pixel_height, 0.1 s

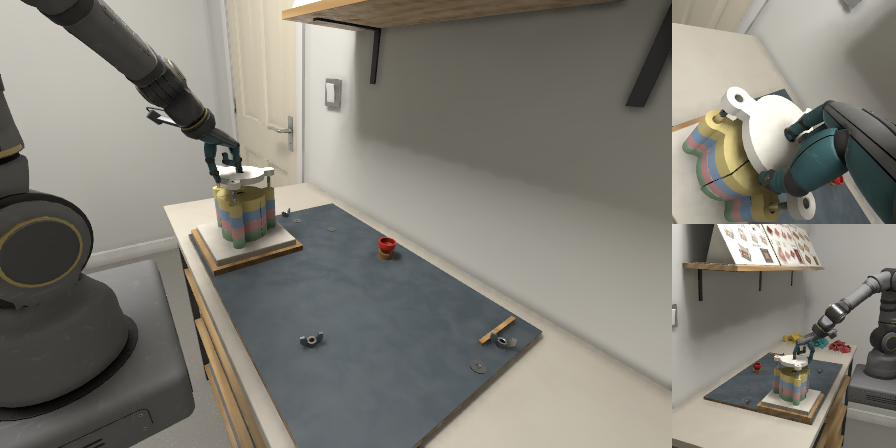R -231 213 644, 1 100 1, 62 -2 79, 23, tips 13 18 104, 13 68 105, 6 38 52. Base. Camera 409, 2 45 90, 100 -5 0

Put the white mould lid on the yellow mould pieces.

R225175195501501499485t502521494i502476495m500500500 B500500500
